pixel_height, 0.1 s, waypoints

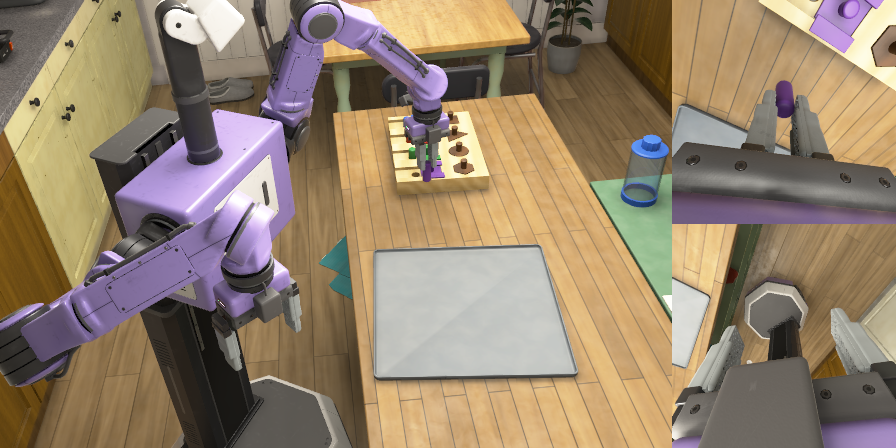R -163 742 678, 0 100 0, -77 0 -63, 94. L 147 941 1404, 0 100 -1, 95 0 33, 19. Base. Camera 1082, -5 62 78, 100 8 0

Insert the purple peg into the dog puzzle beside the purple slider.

R263339340500500499500 L418149136501500500481
